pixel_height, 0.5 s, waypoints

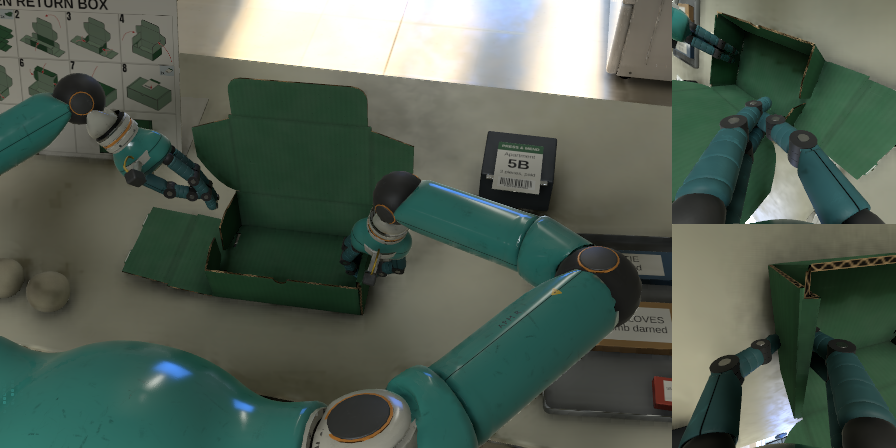R -10 1025 810, -20 95 24, -95 -25 19, 4, tips 0 -11 145, 12 9 146, -12 11 145. L -276 922 875, 57 81 -13, -82 55 -16, 0, tips 0 -24 139, 12 -22 156, -12 -22 157. Base. Camera 1061, -4 75 66, 100 6 0

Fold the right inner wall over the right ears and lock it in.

R367268036500500500496t500519491i500487494m500485493 L178215104426442484500t500491493i500503500m500505498 B500500500
